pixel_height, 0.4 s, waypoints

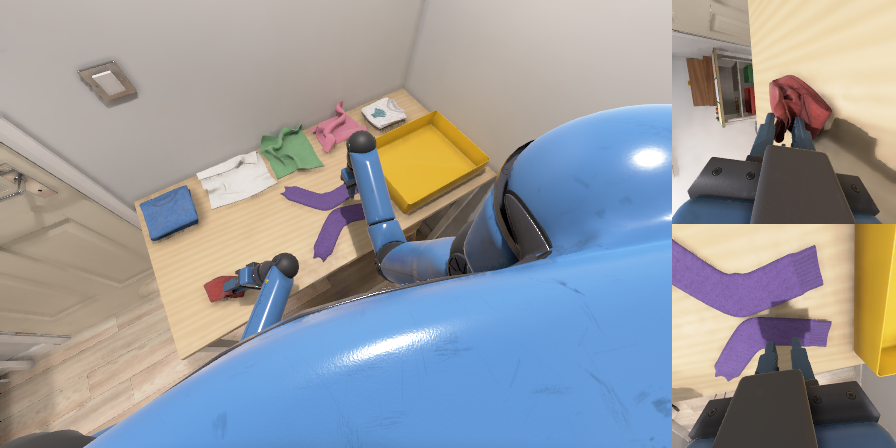R 67 740 493, 0 100 0, 90 0 43, 22. L -321 804 181, -82 56 -13, 56 83 9, 27. Base. Camera 851, 0 89 45, 100 0 0

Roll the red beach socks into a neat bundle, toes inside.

L232286048500500500496 B500500500
